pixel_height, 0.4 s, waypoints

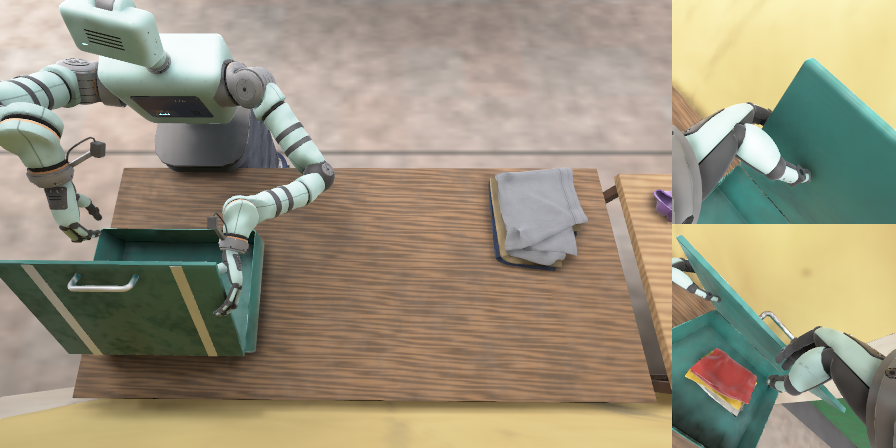R -484 674 237, 0 100 0, 0 0 -100, 19, tips 13 24 105, 18 55 105, 3 55 105. L -286 789 105, -71 7 -70, -70 -8 71, 64, tips 12 -1 104, 18 -77 105, 3 -78 105. Base. Camera 1135, -1 94 33, 100 1 0

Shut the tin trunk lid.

R094223461500500500499t500500500i500499500m500500500 L208292337500500500499t502499500i500500500m500500500 B500500500
